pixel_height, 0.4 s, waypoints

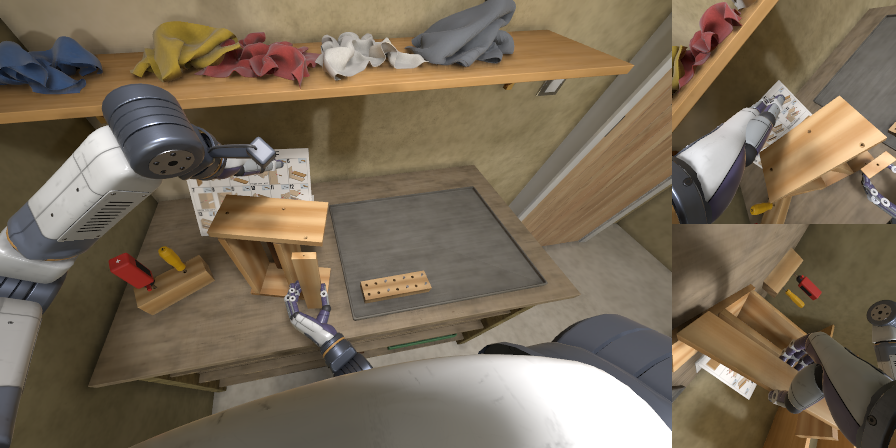R -66 579 243, -1 0 100, -100 2 -1, 43, tips 14 15 125, 23 73 125, 5 73 125, -12 73 122, -28 83 110. L -159 339 325, 0 100 -3, -13 -3 -99, 30, tips 56 -104 74, 26 -143 97, 5 -154 102, -18 -145 97, -40 -124 84. Base. Head -14 52. Camera 741, 0 79 61, 100 0 0

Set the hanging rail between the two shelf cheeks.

R308286164504504502485t505559469i497466487m500480493r500490498l500500500 L253198402500500500501t499500500i500500500m500500500r500501501l500500500 B500500500 E501500
